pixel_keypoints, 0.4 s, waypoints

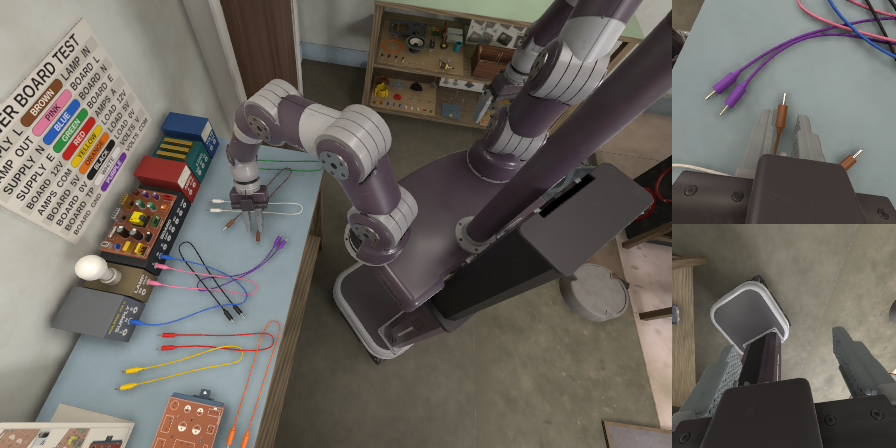R 457 -321 896, -3 44 90, 97 -20 14, 94. L -237 7 901, 0 83 55, -100 4 -5, 23. Base. Camera 872, 4 -44 -90

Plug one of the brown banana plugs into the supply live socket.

R678281500637339500672330500 L414458532414511530426511529 B500500500
